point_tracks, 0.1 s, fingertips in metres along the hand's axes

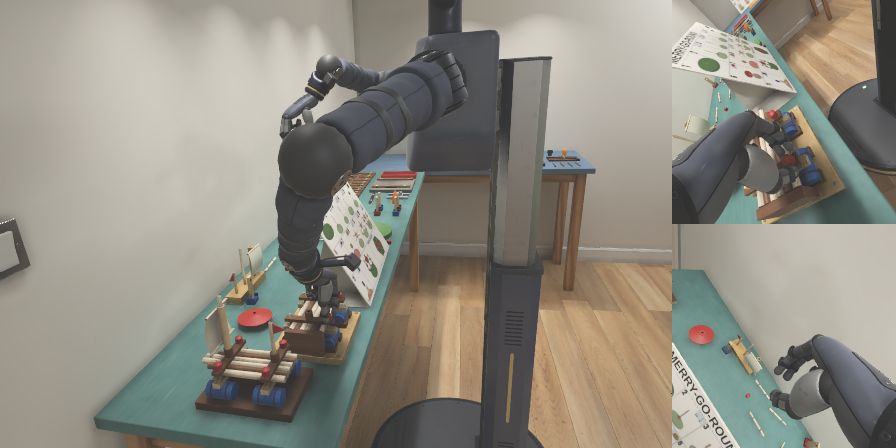R -103 -227 1276, 7 94 34, -98 14 -17, 20, tips 16 30 124, 24 64 126, 7 64 125, -10 40 66, -22 39 59. L -17 199 1005, 7 94 33, -25 34 -91, 21, tips 15 -29 125, 24 -65 126, 7 -65 125, -10 -41 62, -21 -39 56. Base. Camera 620, -7 -94 -33
0: (294.2, 99.0, 1.236)
1: (305.5, 142.1, 1.280)
2: (291.6, 143.6, 1.273)
3 thumb: (0.016, 0.030, 0.124)
4 index: (0.024, 0.064, 0.126)
5 middle: (0.007, 0.064, 0.125)
6 ring: (-0.010, 0.040, 0.066)
7 little: (-0.022, 0.039, 0.059)
10: (322.8, 263.4, 0.965)
11: (324.8, 317.2, 0.987)
12: (329.6, 307.7, 1.024)
13 thumb: (0.015, -0.029, 0.125)
14 index: (0.024, -0.065, 0.126)
15 middle: (0.007, -0.065, 0.125)
16 ring: (-0.010, -0.041, 0.062)
17 little: (-0.021, -0.039, 0.056)
base: (0.000, 0.000, 0.000)

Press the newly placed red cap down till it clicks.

0: (294.2, 98.9, 1.236)
1: (305.5, 142.0, 1.279)
2: (291.6, 143.5, 1.273)
3 thumb: (0.015, 0.030, 0.124)
7 little: (-0.021, 0.040, 0.059)
10: (322.7, 263.2, 0.965)
11: (324.8, 317.0, 0.987)
12: (329.6, 307.5, 1.023)
14 index: (0.023, -0.065, 0.126)
16 ring: (-0.010, -0.041, 0.063)
17 little: (-0.021, -0.039, 0.059)
